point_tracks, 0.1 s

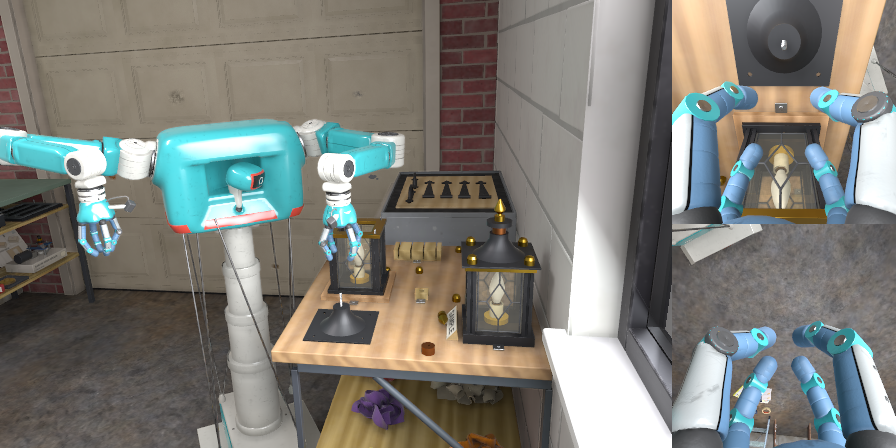R -574 62 1315, 6 95 30, -72 25 -65, 22, tips 0 -18 123, 18 0 124, 0 18 124, -17 0 123. L 15 70 1324, 6 95 31, -83 22 -51, 57, tips 0 35 123, 35 0 123, 0 -35 123, -35 0 123. Base. Camera 645, -6 -95 -30
0: (92.4, 201.3, 1.280)
1: (110.6, 245.9, 1.329)
2: (93.3, 250.7, 1.302)
3: (0.000, -0.018, 0.123)
4: (0.018, 0.000, 0.124)
5: (0.000, 0.018, 0.124)
6: (-0.017, 0.000, 0.123)
10: (338.0, 204.9, 1.286)
11: (327.9, 255.2, 1.304)
12: (353.6, 247.4, 1.343)
13: (0.000, 0.035, 0.123)
14: (0.035, 0.000, 0.123)
15: (0.000, -0.035, 0.123)
16: (-0.035, 0.000, 0.123)
base: (0.000, 0.000, 0.000)

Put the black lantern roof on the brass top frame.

0: (92.5, 201.2, 1.280)
1: (110.6, 245.8, 1.329)
2: (93.4, 250.6, 1.302)
6: (-0.018, 0.000, 0.123)
10: (336.2, 217.8, 1.272)
11: (326.0, 268.5, 1.290)
12: (352.2, 260.3, 1.329)
13: (0.000, 0.036, 0.123)
14: (0.036, 0.000, 0.123)
15: (0.000, -0.036, 0.123)
16: (-0.036, 0.000, 0.123)
